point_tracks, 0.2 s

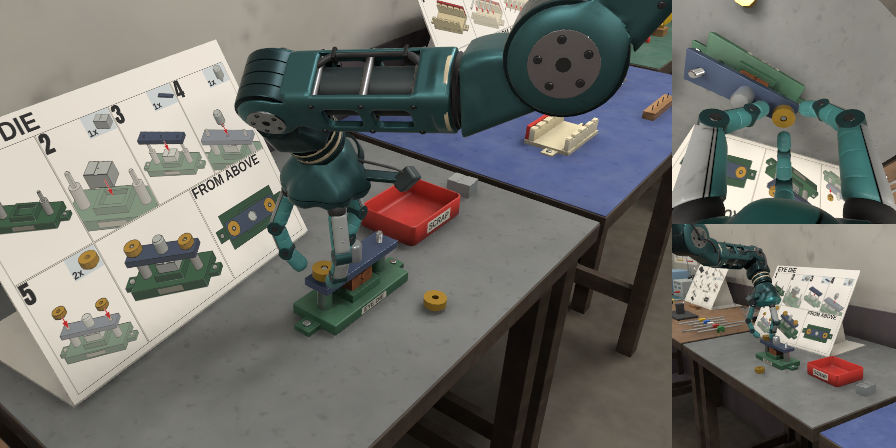R -13 45 827, 0 85 52, -65 39 -65, 42, tips 0 -29 152, 25 15 153, -26 15 153. Base. Camera 549, 0 -86 -52
0: (323.7, 169.9, 0.765)
1: (341.0, 249.7, 0.847)
2: (306.2, 272.2, 0.807)
3: (0.000, -0.029, 0.152)
4: (0.025, 0.015, 0.153)
5: (-0.026, 0.015, 0.153)
base: (0.000, 0.000, 0.000)

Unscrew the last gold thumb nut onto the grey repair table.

0: (323.6, 170.1, 0.767)
1: (347.2, 254.6, 0.841)
2: (300.0, 267.7, 0.817)
5: (-0.025, 0.015, 0.153)
